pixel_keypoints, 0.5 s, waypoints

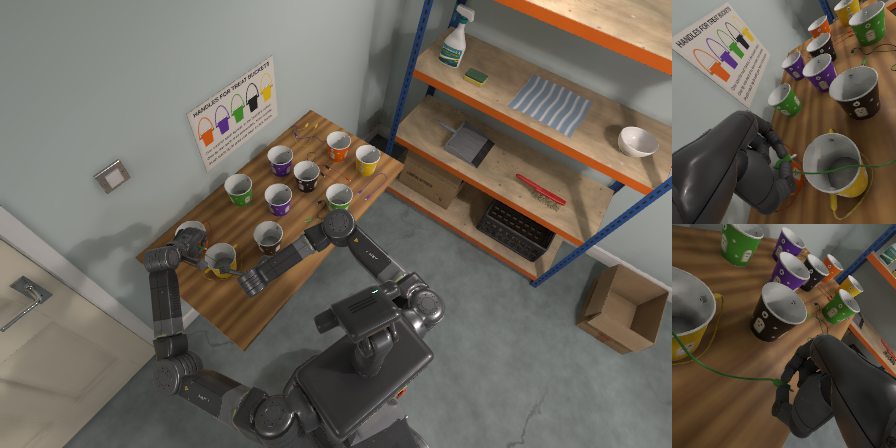R -249 179 1334, -11 50 86, 29 -81 51, 0, tips 18 36 107, 19 54 108, 7 46 63, -10 43 56, -22 42 51. L -445 79 1264, -3 37 93, -23 90 -36, 0, tips 18 -36 106, 19 -54 108, 7 -45 63, -10 -43 56, -22 -42 51. Base. Camera 2143, 7 -52 -85

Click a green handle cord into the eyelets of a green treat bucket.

R429568545428593540432583544t500512494i504485487m500499501r500500500l500500500 L358521524368543522370535522t502487493i503514489m500500501r501501500l501501501 B500500500
